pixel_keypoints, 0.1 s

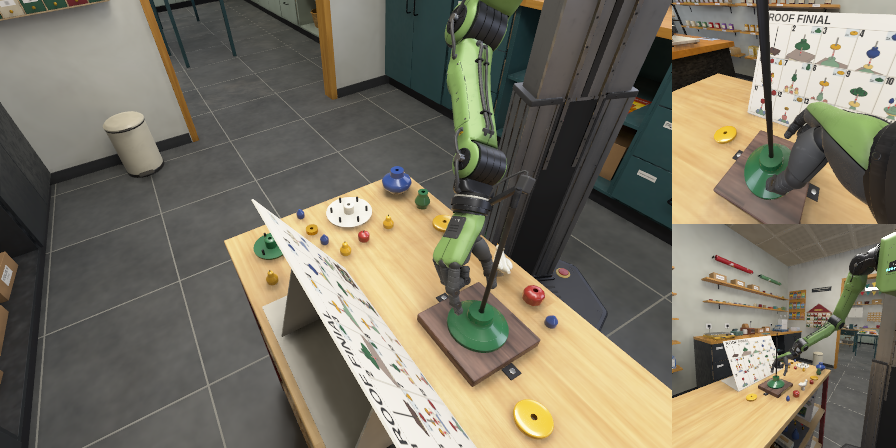R 236 120 647, 36 89 27, -81 45 -37, 46, tips 15 5 124, 15 89 126, 6 44 74, -10 40 66. Camera 1403, -8 -74 -67

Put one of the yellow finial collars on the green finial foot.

R624477502657556500633583505t500500500i500500500m500500500r500500499
